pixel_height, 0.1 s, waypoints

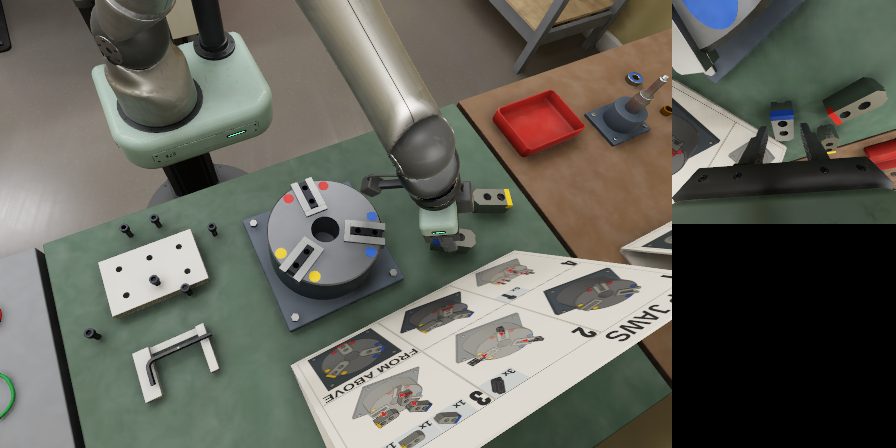R 233 567 276, 46 89 -4, 9 0 100, 46. Base. Camera 618, 8 89 44, 100 -9 0

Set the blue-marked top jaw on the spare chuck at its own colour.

R448230048500500500500 B500500500
